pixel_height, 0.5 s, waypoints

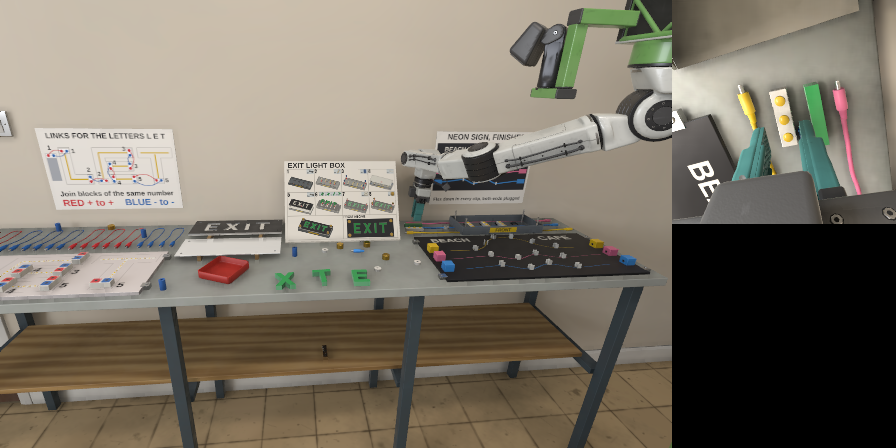R 323 476 1336, -9 100 1, 0 -1 100, 29. Base. Camera 537, 1 36 93, 100 -2 0

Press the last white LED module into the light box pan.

R414225019498497502500 B500500500
